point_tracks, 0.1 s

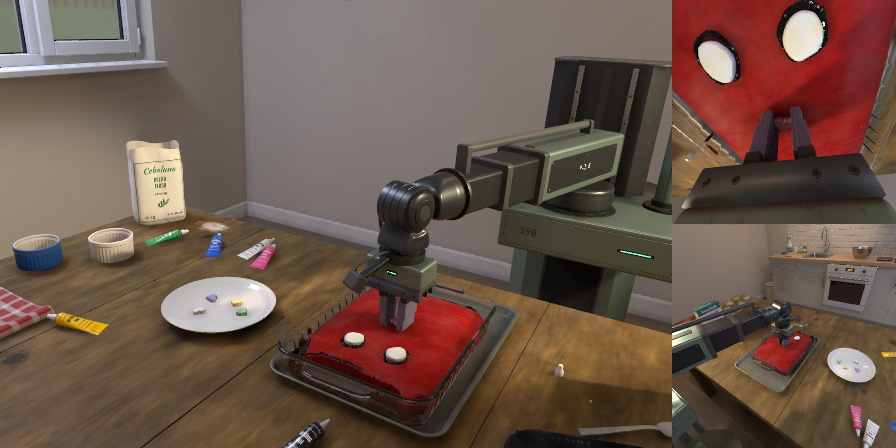R 96 146 857, -3 94 35, -81 -23 54, 19. Camera 495, 3 -94 -35
0: (401.6, 245.5, 0.815)
1: (407.1, 319.8, 0.846)
2: (385.7, 311.9, 0.867)

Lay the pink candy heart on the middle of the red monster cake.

0: (401.6, 245.8, 0.815)
1: (411.0, 321.5, 0.842)
2: (381.9, 310.8, 0.871)
